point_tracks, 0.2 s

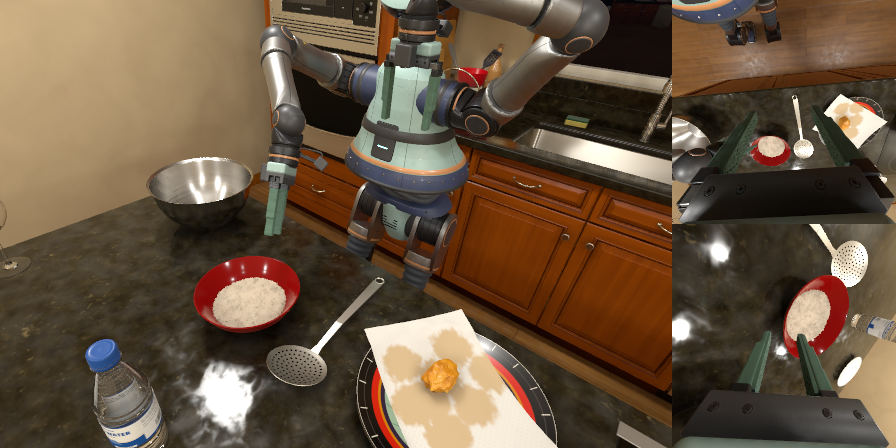R -133 11 806, -16 98 7, -19 4 -98, 38. L 135 -206 736, -4 83 55, 75 39 -53, 80. Camera 576, 4 -83 -55
0: (280.8, 172.2, 0.797)
1: (277.1, 227.5, 0.834)
2: (267.6, 229.0, 0.778)
10: (413.8, 50.0, 0.669)
11: (427.0, 123.3, 0.709)
12: (383.2, 111.0, 0.762)

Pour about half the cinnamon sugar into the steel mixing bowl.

0: (280.8, 171.9, 0.797)
1: (277.0, 227.2, 0.834)
2: (267.6, 228.7, 0.777)
10: (413.8, 49.7, 0.669)
11: (427.0, 123.1, 0.709)
12: (383.2, 110.7, 0.762)
